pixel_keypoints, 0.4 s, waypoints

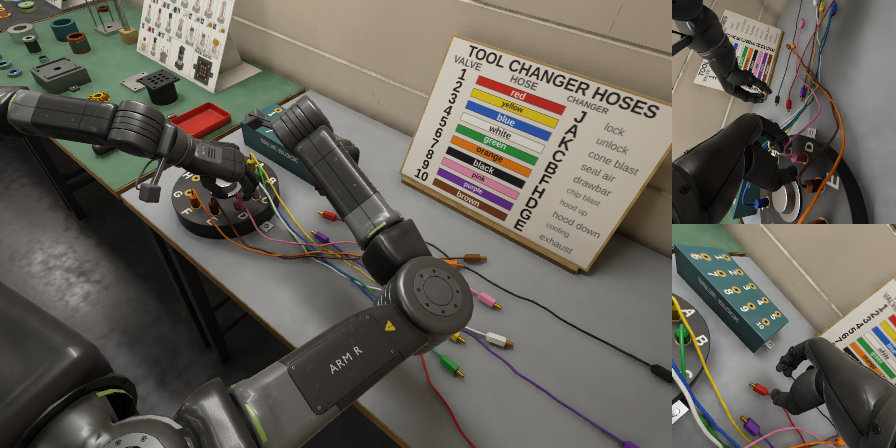R -16 -81 823, 0 68 73, 45 -65 61, 26, tips 15 26 124, 24 67 126, 7 67 125, -10 40 66, -21 39 60. L -199 -61 824, 2 41 91, -100 8 -1, 27, tips 15 -25 124, 24 -67 126, 7 -67 126, -10 -40 66, -21 -40 58. Base. Camera 645, 0 -68 -73

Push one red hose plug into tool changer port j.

R490360500486447502495429498t500500500i500499500m500500500l499500500 L382351453384414455406408463t500499500i500500500m500500500r500500500l500501501 B500500500
